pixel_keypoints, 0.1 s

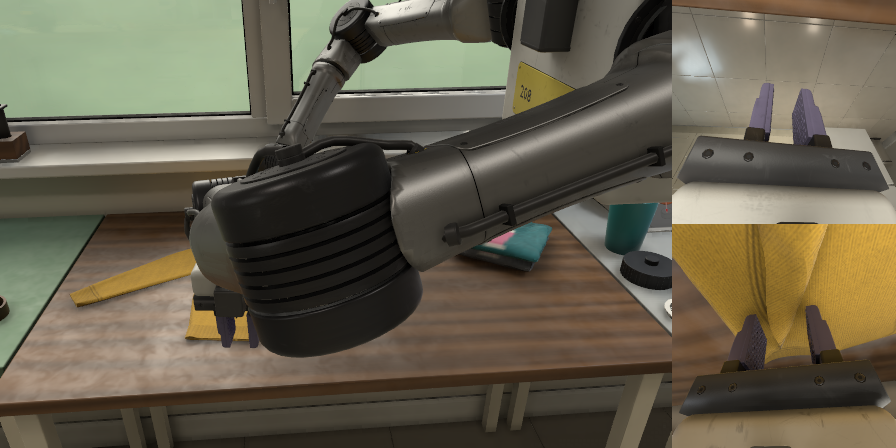R -102 37 1136, 1 89 46, -100 -1 3, 44. L -120 137 698, 1 89 46, 100 1 -3, 24. Base. Camera 584, -1 -89 -46

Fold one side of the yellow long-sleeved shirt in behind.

R448450503466528503435528503 L397536499421657500388657500
